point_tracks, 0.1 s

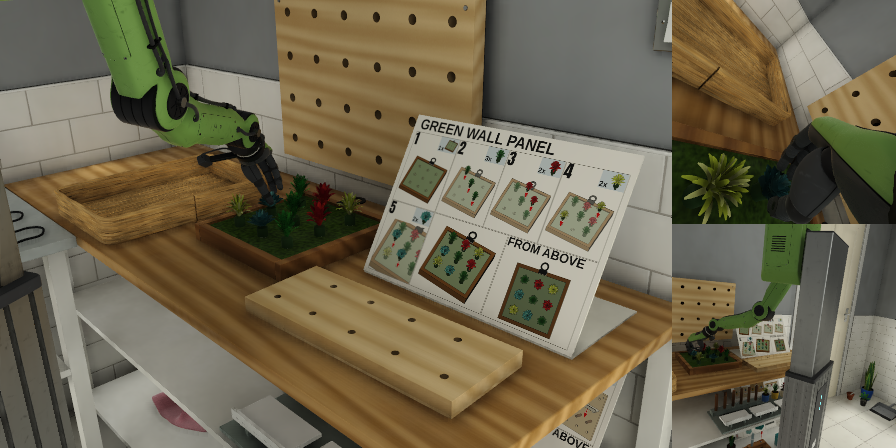R -143 -64 1466, 35 80 49, -13 -48 87, 31, tips 14 23 124, 21 70 126, 4 68 126, -12 61 122. Base. Camera 549, -4 -93 -36
0: (243.3, 143.5, 1.408)
1: (267.6, 197.8, 1.444)
2: (266.5, 187.1, 1.489)
3: (0.014, 0.023, 0.124)
4: (0.021, 0.070, 0.126)
5: (0.004, 0.068, 0.126)
6: (-0.012, 0.061, 0.122)
base: (0.000, 0.000, 0.000)

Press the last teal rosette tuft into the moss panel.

0: (243.3, 141.0, 1.409)
1: (267.2, 193.7, 1.452)
2: (266.3, 187.1, 1.481)
3: (0.016, 0.032, 0.123)
4: (0.021, 0.064, 0.125)
5: (0.004, 0.064, 0.125)
